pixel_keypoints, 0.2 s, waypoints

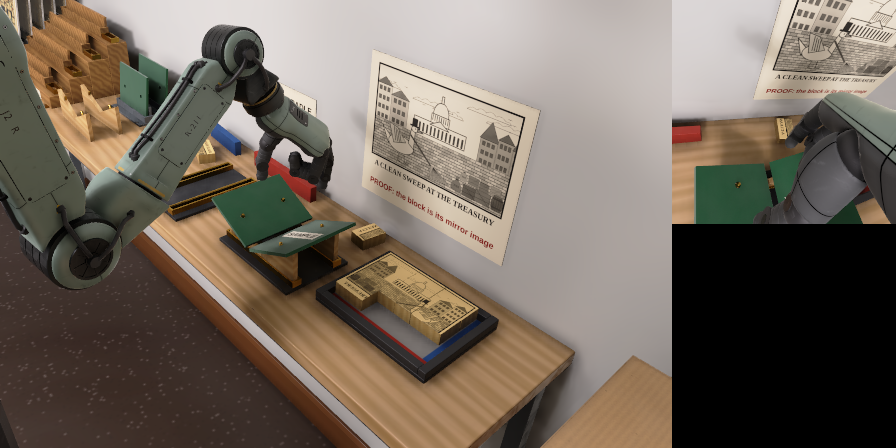R -74 -84 1039, -21 70 69, 98 13 16, 59, tips 19 3 149, 19 109 150, 8 52 89, -13 49 79. Base. Camera 646, 5 -84 -55

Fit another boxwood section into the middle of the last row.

R449326555418411537461409554t500500500i500500500m500500499r500500500 B500500500
